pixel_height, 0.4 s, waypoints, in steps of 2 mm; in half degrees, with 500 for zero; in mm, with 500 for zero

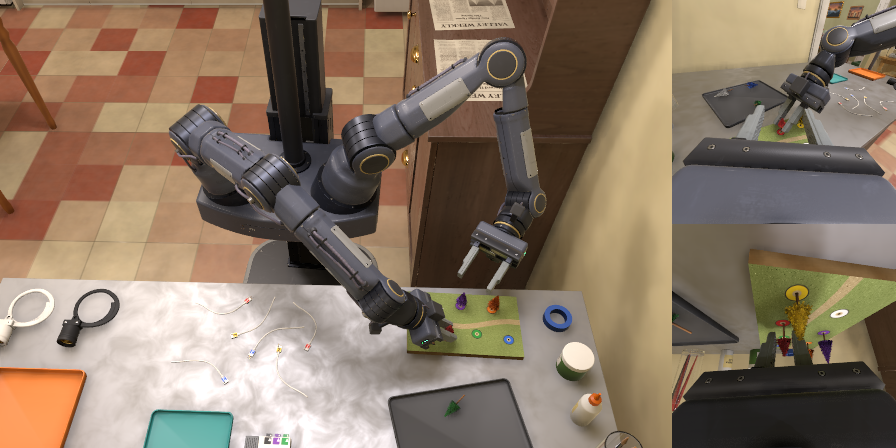R 212 1118 580, 68 73 8, -14 3 99, 22. L 267 1021 649, -58 17 -80, -81 0 59, 56. Camera 1962, -2 79 62, 100 3 0

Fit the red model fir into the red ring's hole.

R448331420500500500490
